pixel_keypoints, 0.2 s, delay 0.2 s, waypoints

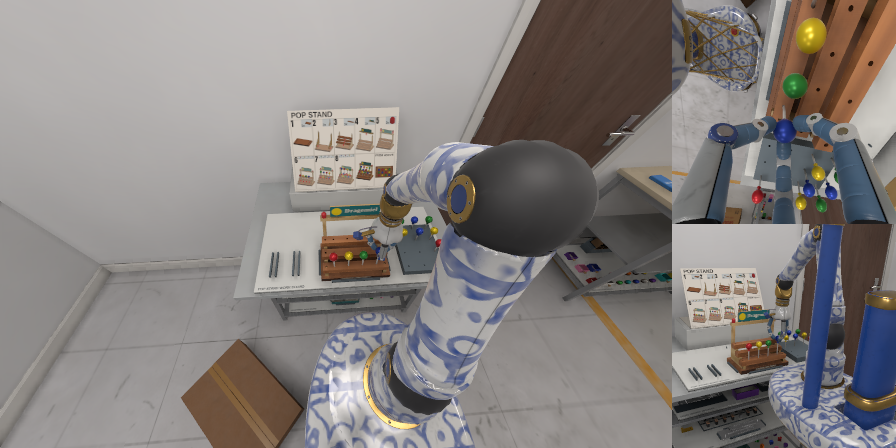R 140 83 704, -2 64 77, 19 -75 63, 22, tips 0 -18 146, 18 10 146, -16 9 146. Base. Camera 738, 0 -64 -77

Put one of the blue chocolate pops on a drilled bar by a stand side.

R551503505543544511543534498t500509496i488493494m513493494 B500500500
